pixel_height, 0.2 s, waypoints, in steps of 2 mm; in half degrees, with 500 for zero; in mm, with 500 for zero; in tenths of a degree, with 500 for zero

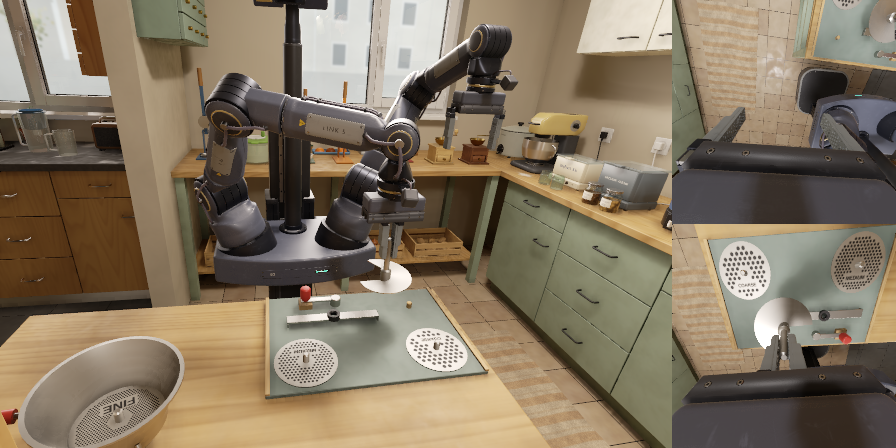R 120 331 636, 0 100 0, -98 0 -20, 11. L 336 151 878, 0 100 0, -98 0 -21, 110. Base. Camera 1370, 2 40 92, 100 -4 0

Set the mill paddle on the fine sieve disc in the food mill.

R367251527500499500489 L469143609500500500500 B500500500
